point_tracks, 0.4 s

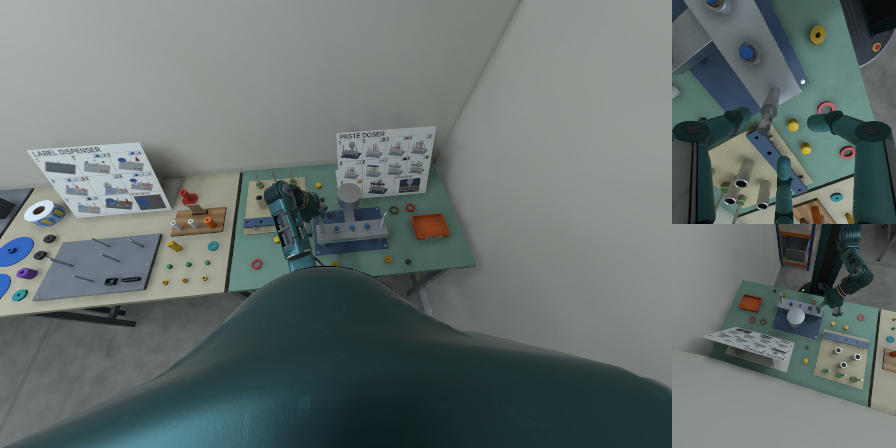R -97 -1 835, 0 49 87, -81 51 -29, 70, tips 0 -52 153, 33 19 146, -34 20 147. Base. Camera 873, 0 -49 -87
0: (305.2, 204.5, 0.730)
1: (319.0, 216.6, 0.847)
2: (298.7, 229.0, 0.822)
3: (0.000, -0.052, 0.153)
4: (0.033, 0.019, 0.146)
5: (-0.034, 0.020, 0.147)
base: (0.000, 0.000, 0.000)

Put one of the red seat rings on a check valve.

0: (294.1, 213.7, 0.740)
1: (306.8, 225.4, 0.855)
2: (291.3, 235.6, 0.834)
3: (0.000, -0.034, 0.138)
4: (0.028, 0.016, 0.137)
5: (-0.028, 0.016, 0.136)
